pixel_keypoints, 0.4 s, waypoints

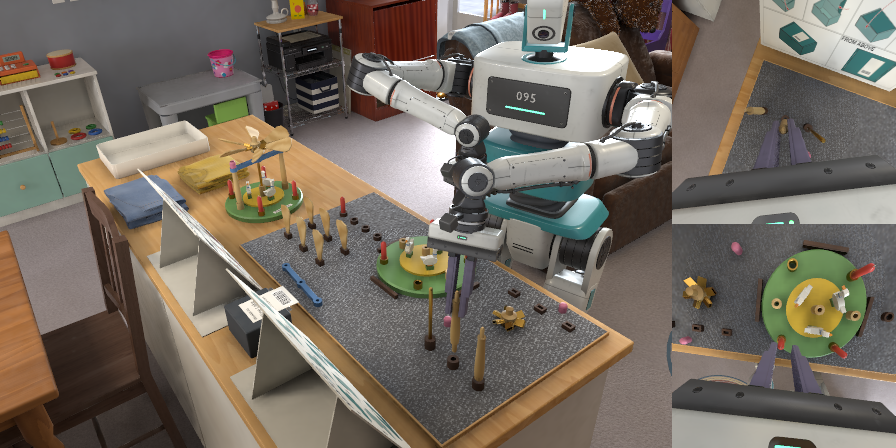R 320 16 1404, 7 86 51, -55 -39 73, 26. L 232 162 1106, -5 95 32, -88 -19 43, 14. Base. Camera 889, -7 -85 -52

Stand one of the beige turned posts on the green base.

R593406539599476536586464539 L633456540617537541625543543 B500500500
